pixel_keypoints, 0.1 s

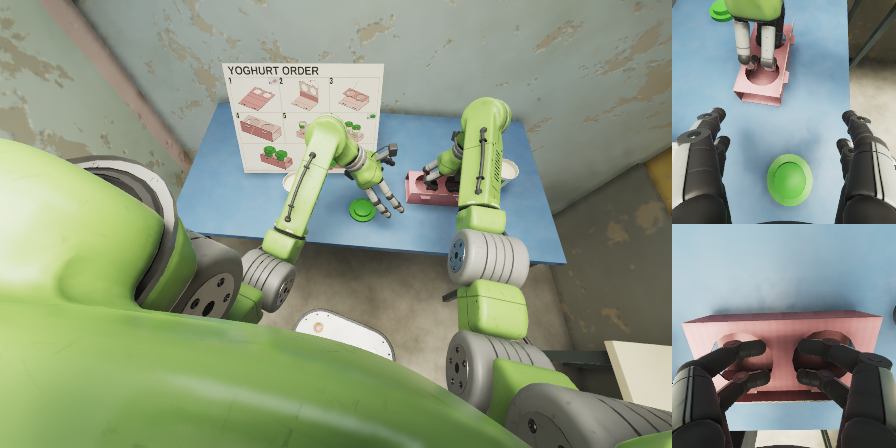R 314 -114 767, 0 42 91, 100 8 -4, 30, tips 18 -25 130, 18 21 130, -18 21 129, -18 -23 129. L 144 -98 690, 64 30 70, 5 90 -44, 126, tips 19 73 147, 18 -74 147, -18 -74 147, -18 74 147. Base. Camera 679, 0 -44 -90

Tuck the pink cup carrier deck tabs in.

R621404501593441501613442501t500499500i500502500m500502500r500499500 L527414500t500500500i500500500m500501500r500500500 B500500500
